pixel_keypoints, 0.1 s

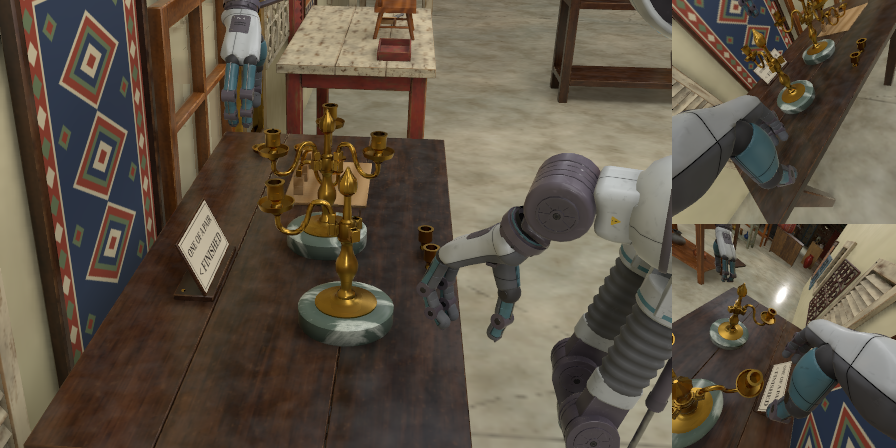R -157 -210 1479, 0 90 43, -12 43 -90, 87, tips 21 3 153, 30 111 155, 5 110 154. L 188 132 1141, 0 90 43, 81 25 -53, 50, tips 21 -23 153, 30 -93 154, 6 -93 154. Camera 741, 1 -90 -43

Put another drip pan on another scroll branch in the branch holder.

R407228542419313537401336543t500501500i500500500m500500500 L640526500658653499610629501t500500500i500501500m500500501
